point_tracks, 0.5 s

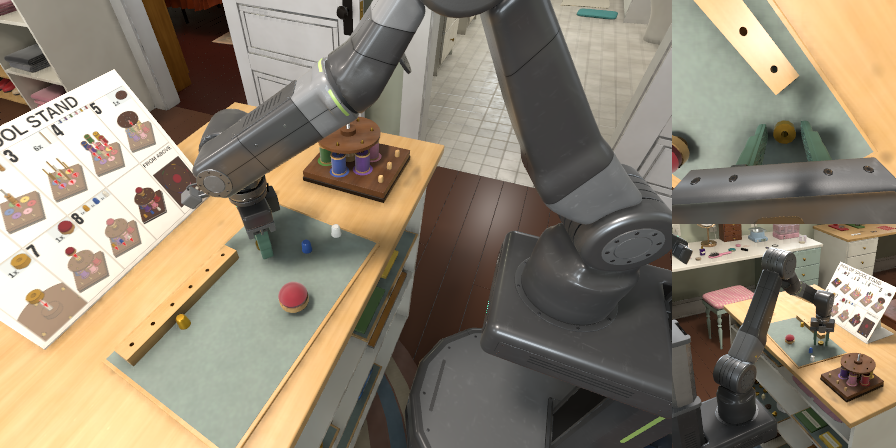R -139 35 709, 7 70 71, -41 -63 66, 43. Base. Camera 541, -6 -70 -71
0: (247.2, 193.7, 0.624)
1: (266.6, 252.9, 0.689)
2: (257.4, 230.9, 0.730)
base: (0.000, 0.000, 0.000)

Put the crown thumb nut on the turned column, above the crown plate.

0: (246.7, 192.7, 0.623)
1: (264.2, 247.4, 0.696)
2: (258.8, 234.5, 0.721)
